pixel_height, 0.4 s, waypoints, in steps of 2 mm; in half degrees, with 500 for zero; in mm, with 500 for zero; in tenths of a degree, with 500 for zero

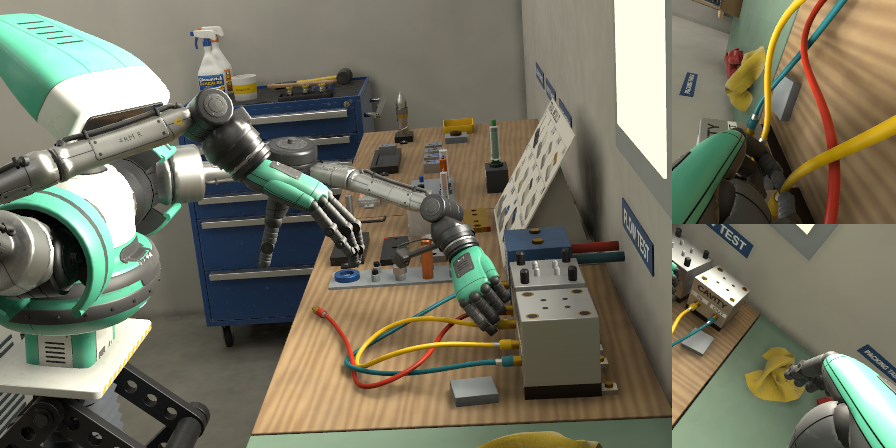R -76 394 1210, 0 100 0, 99 0 -11, 96, tips 15 -12 123, 21 106 124, 4 106 125, -13 107 122, -28 104 102. L 197 646 1500, 51 86 -10, 19 0 98, 0, tips 20 -37 105, 19 -55 108, 7 -45 62, -11 -43 55, -22 -42 51. Base. Camera 1537, -3 28 96, 99 10 0

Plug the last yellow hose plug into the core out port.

R309256571 L496329447500499500501t500481490i504518488m500500500r500501500l501500500 B500500500
